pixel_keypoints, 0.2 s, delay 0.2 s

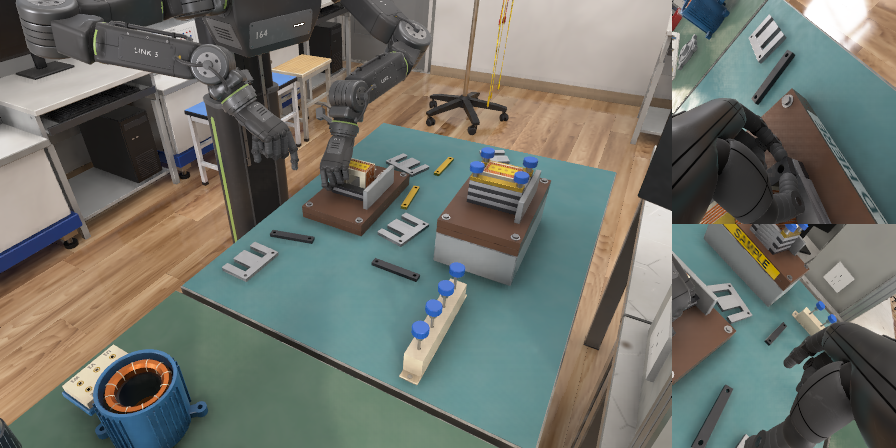R -115 -120 920, 3 81 59, 91 22 -36, 46, tips 13 -1 104, 13 80 105, 5 37 62, -8 34 55, -18 33 50. L -1 -86 1100, 14 77 63, 45 -61 65, 5, tips 13 -26 91, 15 -50 92, 5 -38 53, -9 -36 47, -18 -35 42. Base. Camera 617, -3 -81 -58

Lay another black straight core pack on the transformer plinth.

R432315500t500500500i500500500m500500500r500499499l500500500 L492374499503437501497449497t500502500i500496500m500500500r500500500l500500500 B500500500
